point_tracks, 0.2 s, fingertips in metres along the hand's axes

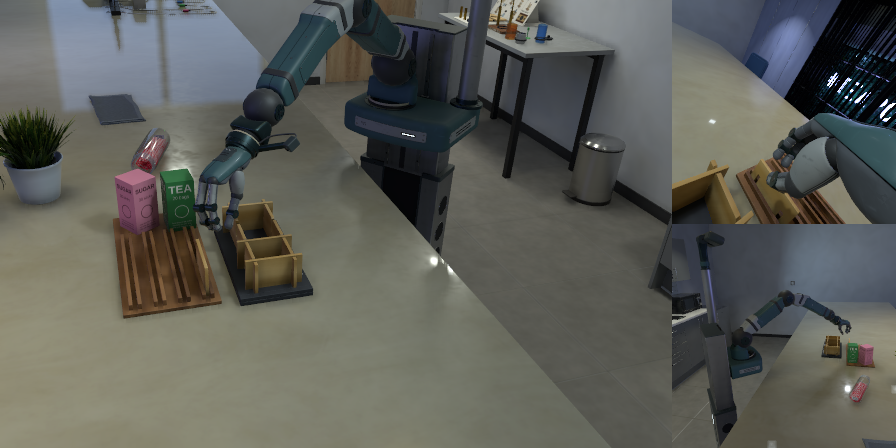R -206 -2 1198, -4 99 15, -64 9 -76, 17, tips 15 31 124, 24 63 125, 6 62 125. Base. Camera 1712, 5 -88 -48
0: (221.3, 154.6, 1.180)
1: (228.2, 220.7, 1.212)
2: (212.4, 222.5, 1.184)
3 thumb: (0.015, 0.031, 0.124)
4 index: (0.024, 0.063, 0.125)
5 middle: (0.006, 0.062, 0.125)
base: (0.000, 0.000, 0.000)

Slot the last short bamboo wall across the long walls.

0: (212.1, 154.1, 1.182)
1: (223.9, 220.6, 1.205)
2: (206.2, 222.3, 1.181)
